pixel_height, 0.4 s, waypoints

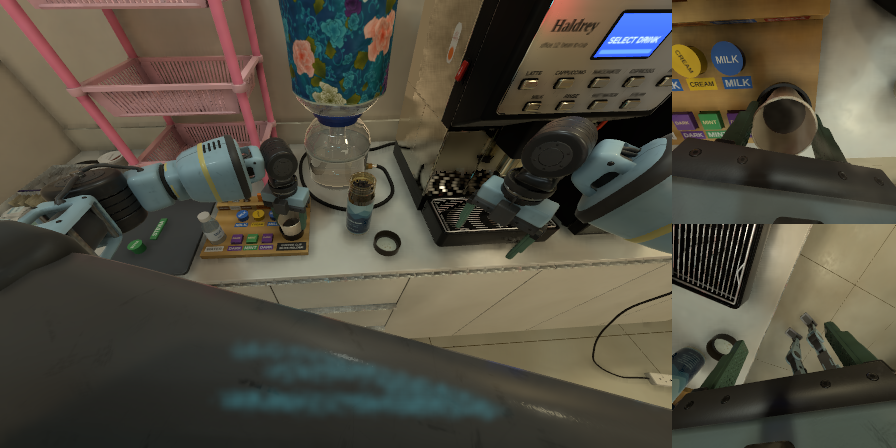R 320 379 296, 0 100 0, 66 0 -75, 100. L -128 482 427, -1 100 0, 97 1 -23, 63. Base. Head 15 49. Camera 541, 0 75 66, 100 0 0

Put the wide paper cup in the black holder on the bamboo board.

R484236161500500500500 L290222059500500500529 B500500500 E501500
